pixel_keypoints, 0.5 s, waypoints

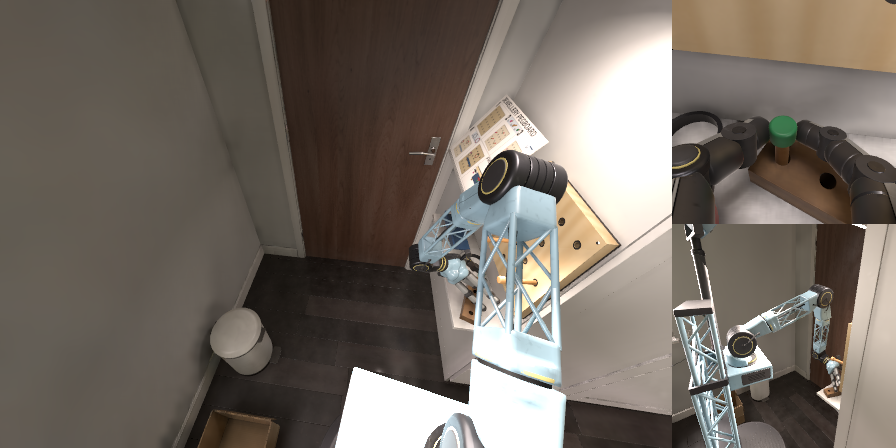R 568 203 993, 93 28 24, -4 72 -69, 18, tips 0 -23 176, 30 124 158, 0 18 178, -30 124 158. Base. Camera 938, 0 -69 -73

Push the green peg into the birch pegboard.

R620554464645562460647569471t500527487i500484512m500460478r500485512 B500500500
